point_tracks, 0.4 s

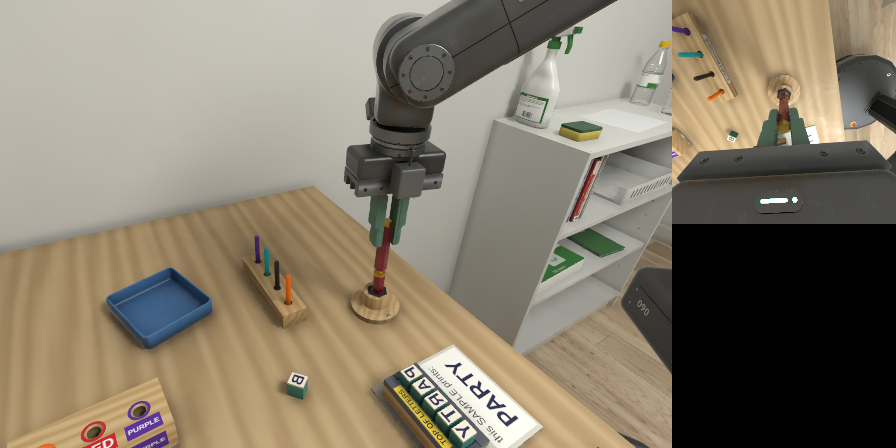R 65 14 536, -6 85 52, 95 -12 30, 15. Camera 414, 6 -85 -52
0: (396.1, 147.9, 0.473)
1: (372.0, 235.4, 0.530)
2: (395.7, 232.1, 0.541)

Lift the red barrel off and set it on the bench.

0: (397.2, 137.5, 0.467)
1: (374.6, 227.1, 0.525)
2: (395.1, 224.2, 0.534)
